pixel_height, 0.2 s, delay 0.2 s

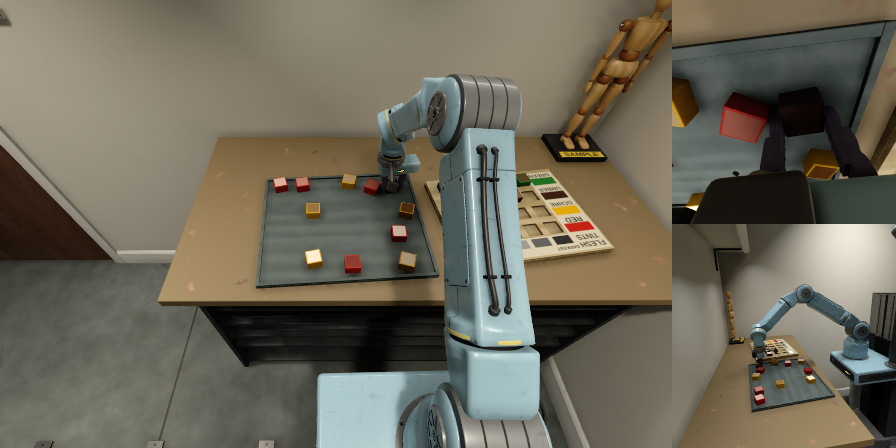R 140 631 651, 0 100 1, 98 0 18, 35. Base. Camera 662, 0 78 63, 100 0 0

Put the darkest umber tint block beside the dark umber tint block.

R386181043500500500465 B500500500
